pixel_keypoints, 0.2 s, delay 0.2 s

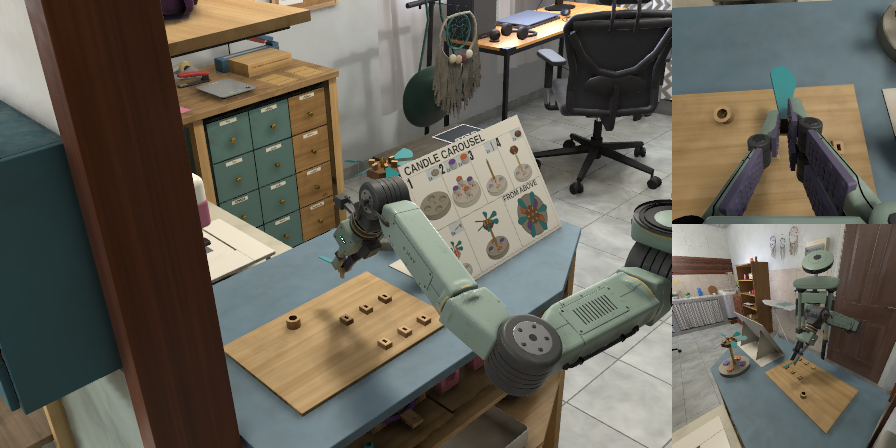R 11 74 1460, -30 49 82, 81 -33 49, 7. Base. Camera 883, -7 -88 -46

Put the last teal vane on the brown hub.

R515456547495500548503496544 B500500500
